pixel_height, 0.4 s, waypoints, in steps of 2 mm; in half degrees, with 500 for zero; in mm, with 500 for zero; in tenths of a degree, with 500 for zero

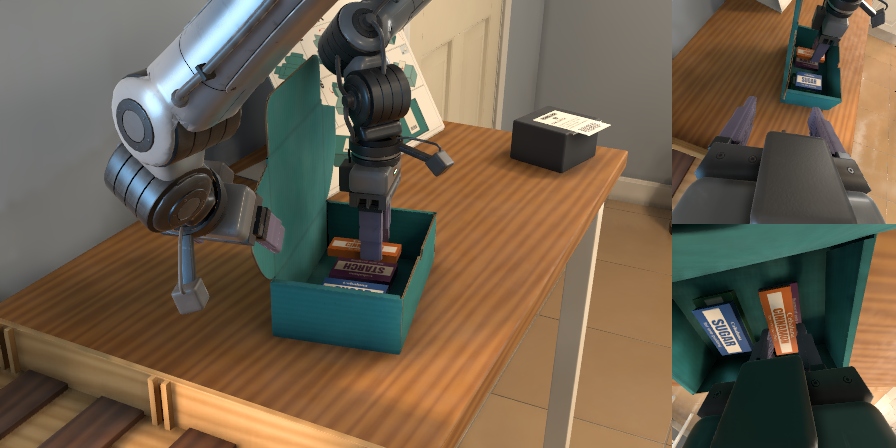R 53 548 1077, 1 100 0, 26 -1 97, 35. L -105 418 845, 20 61 76, 97 0 -26, 76. Base. Camera 1457, 0 43 90, 100 0 0

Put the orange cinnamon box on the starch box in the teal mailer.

R374257443500499501497 L235232520 B500500500
